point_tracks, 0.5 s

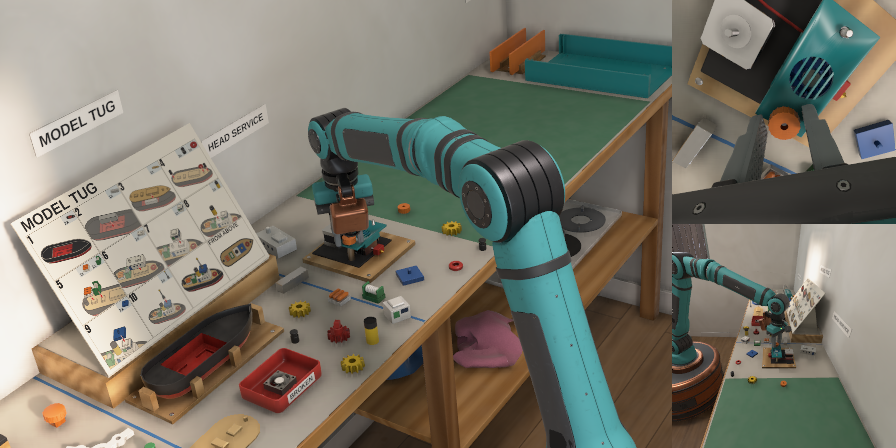R 25 26 1960, 12 86 49, 98 -17 6, 34. Camera 1051, -12 -86 -49
0: (340.6, 182.3, 1.901)
1: (334.4, 238.4, 1.958)
2: (361.1, 233.7, 1.961)

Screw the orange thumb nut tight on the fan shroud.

0: (340.5, 182.3, 1.901)
1: (340.2, 234.9, 1.967)
2: (355.4, 237.3, 1.952)
